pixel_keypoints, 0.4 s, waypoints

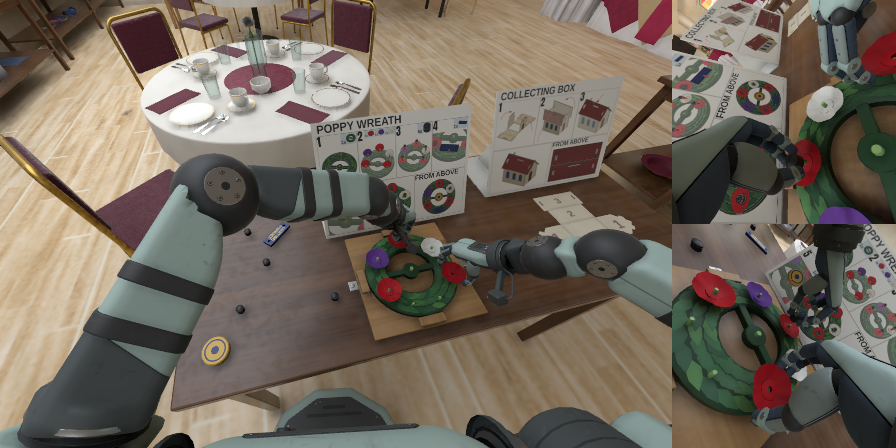R 269 107 601, -1 63 78, -56 -65 51, 50, tips 13 6 105, 20 68 105, 5 70 105, -8 35 49. L 158 28 661, 0 61 79, -69 58 -44, 11, tips 13 -28 104, 20 -53 105, 5 -51 105, -8 -36 48. Base. Camera 604, 0 -62 -79

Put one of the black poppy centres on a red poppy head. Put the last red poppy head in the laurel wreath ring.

R638523500625581506606555494t500508500i499496500m500497500r500500500 L575465508562516511566509503t500494498i499504499m500503499r500500500 B501499500
